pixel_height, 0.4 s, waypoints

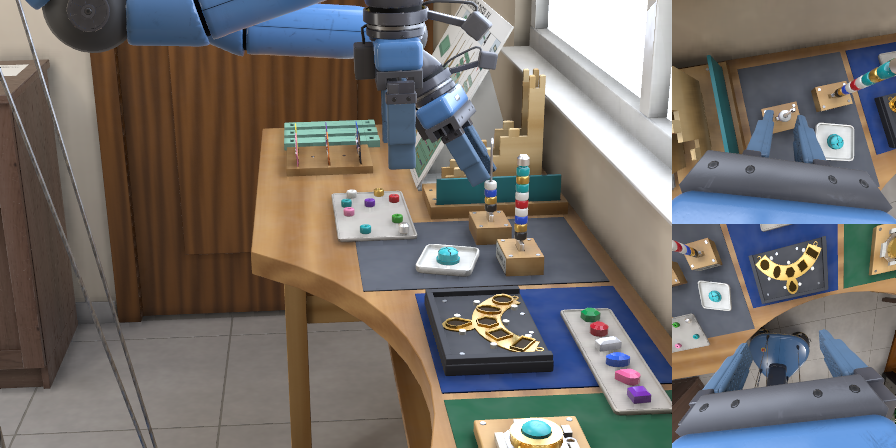R 61 326 1136, 2 100 1, 2 1 -100, 94. L 195 454 1433, 50 85 -19, -35 0 -94, 30. Base. Camera 553, -1 35 94, 100 3 0

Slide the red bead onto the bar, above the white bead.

R396143228500500500500 L407163075499499497500 B500500500
